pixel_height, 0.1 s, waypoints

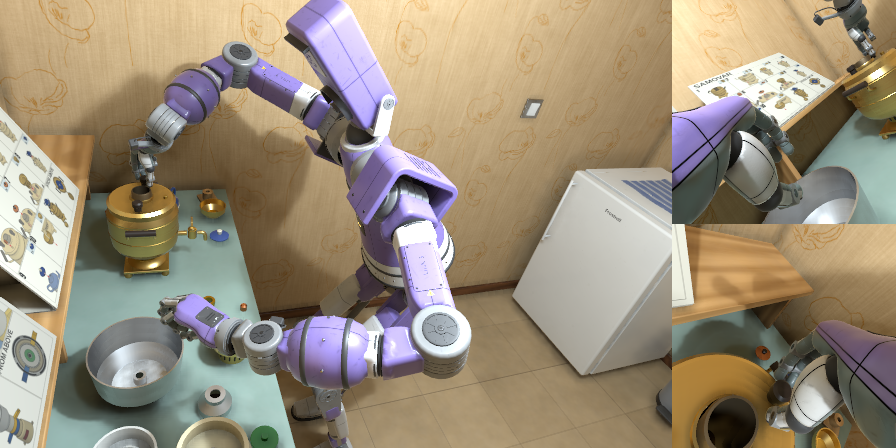R -405 663 1076, 0 100 0, -70 0 71, 31, tips 15 24 124, 24 70 126, 6 70 126, -10 40 63. L -197 708 630, -58 77 28, 69 64 -34, 34, tips 15 -23 124, 24 -71 125, 6 -71 125, -10 -40 66. Base. Camera 909, 9 56 83, 99 -16 0

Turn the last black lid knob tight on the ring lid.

R144177246500426499501t501501500i500500500m500500500r500500502 L177323201500501499499t500500500i500500500m500499500r500500500 B500500500
